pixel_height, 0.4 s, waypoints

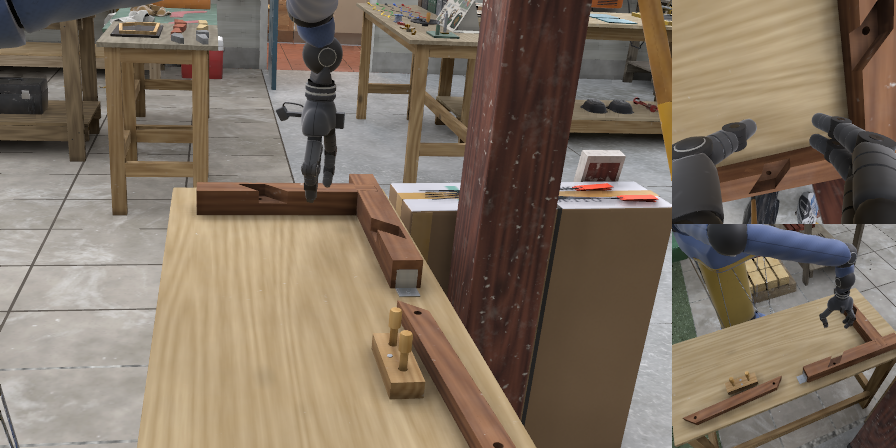R -11 518 1515, 0 100 1, 17 -1 98, 72, tips 0 -48 176, 15 46 178, -15 47 178. Base. Camera 644, 2 37 93, 100 -6 0

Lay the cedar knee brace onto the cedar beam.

R344209125499544500501t500500500i500500500m500500500 B500500500
